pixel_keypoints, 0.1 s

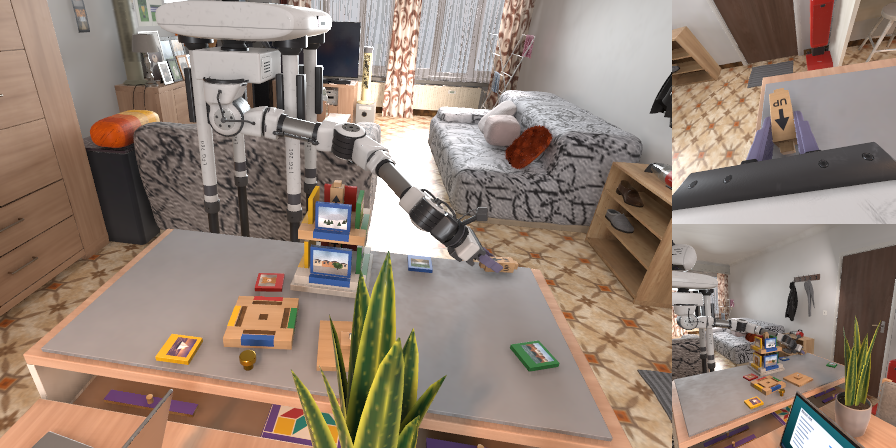R 392 97 1000, 80 53 26, -2 46 -89, 27. Base. Camera 568, 3 -89 -46

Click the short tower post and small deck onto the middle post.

R621495482654532475656539499 B500500500
